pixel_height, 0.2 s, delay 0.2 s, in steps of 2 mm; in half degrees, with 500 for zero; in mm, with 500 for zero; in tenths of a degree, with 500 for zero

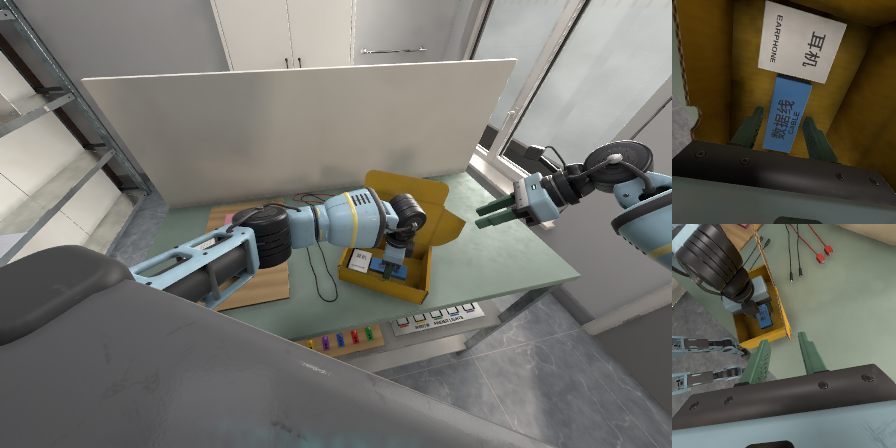R 340 358 376, -59 77 25, 46 6 89, 39. L 154 553 370, -2 100 -1, 33 1 94, 55. Base. Camera 1426, 0 71 70, 100 0 0

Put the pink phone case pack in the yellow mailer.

R482216534 L391254463500501500500 B500500500
